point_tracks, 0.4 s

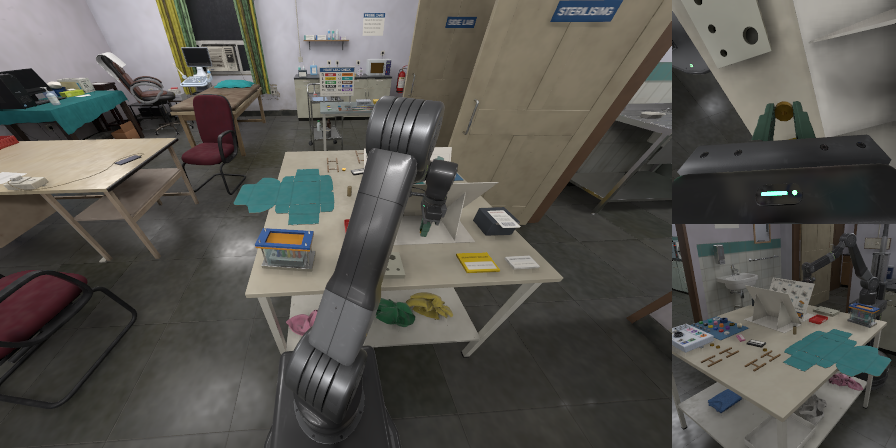R 316 23 808, 0 76 65, 20 -64 75, 23. Base. Head -4 40. Camera 674, 0 -76 -64
0: (431.8, 202.1, 0.730)
1: (423.1, 233.4, 0.792)
2: (422.0, 225.6, 0.824)
base: (0.000, 0.000, 0.000)
head: (-0.070, 0.700)

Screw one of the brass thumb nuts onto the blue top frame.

0: (411.1, 193.9, 0.695)
1: (404.6, 225.2, 0.766)
2: (402.3, 221.4, 0.781)
head: (-0.068, 0.699)
